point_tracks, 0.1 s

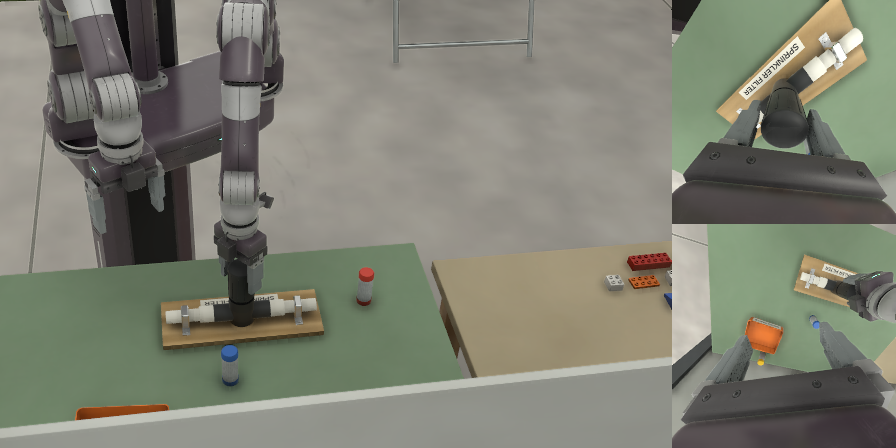R -344 -19 1515, -6 76 64, 80 -35 48, 94. L -184 102 1769, -5 76 65, 76 45 -47, 63. Base. Camera 1353, 6 -76 -64
0: (120.9, 152.5, 1.438)
1: (95.8, 223.3, 1.488)
2: (158.5, 199.7, 1.543)
10: (239.2, 229.1, 1.691)
11: (255.6, 286.3, 1.749)
12: (224.9, 265.8, 1.788)
base: (0.000, 0.000, 0.000)

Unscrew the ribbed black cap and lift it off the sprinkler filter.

0: (121.0, 152.5, 1.438)
1: (95.9, 223.3, 1.488)
2: (158.6, 199.7, 1.543)
10: (239.2, 229.4, 1.692)
11: (247.0, 290.5, 1.740)
12: (233.8, 262.4, 1.798)
